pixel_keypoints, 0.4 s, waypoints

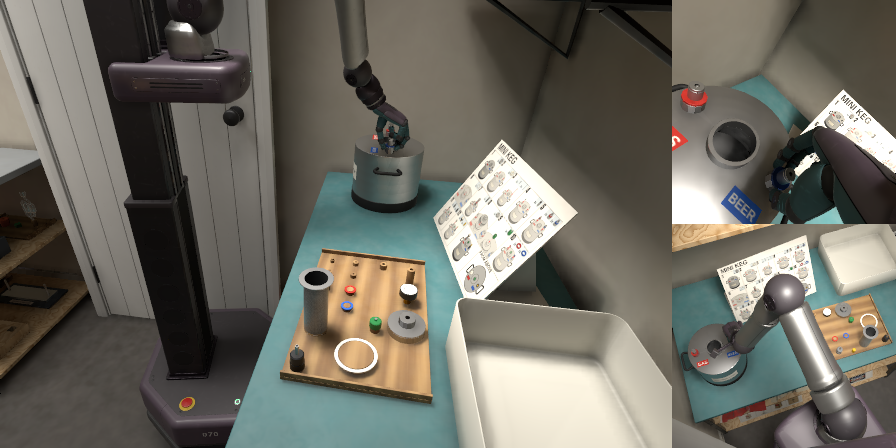R 162 -234 1182, -4 86 52, 100 0 6, 21, tips 14 27 124, 25 63 126, 6 63 125, -10 40 61, -21 39 55. Base. Camera 1394, 4 -86 -51

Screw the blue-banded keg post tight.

R558321500550380508557384492t503513497i498490497m500493498r500501497l500501498 B500500500
